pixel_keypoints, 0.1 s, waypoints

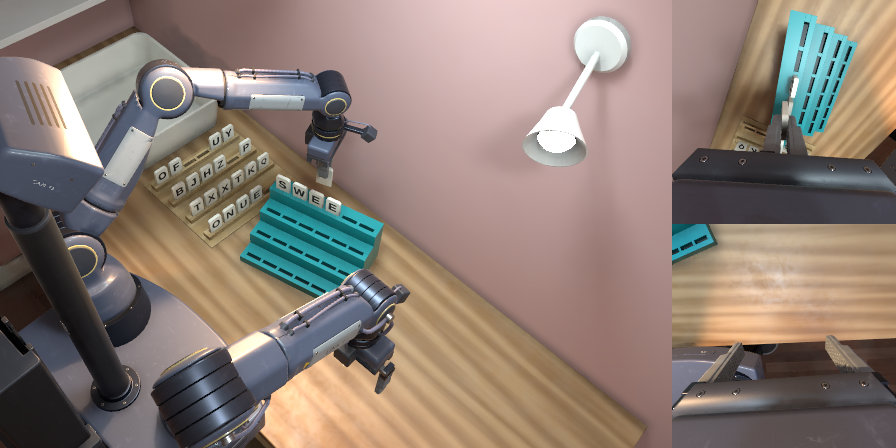R 31 243 1146, -6 60 80, 75 56 -36, 110. L -24 -119 1452, -6 60 80, -37 73 -57, 7. Base. Camera 1342, 6 -59 -80

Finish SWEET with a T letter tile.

R523659500 L520389490513449493518440490 B501499499
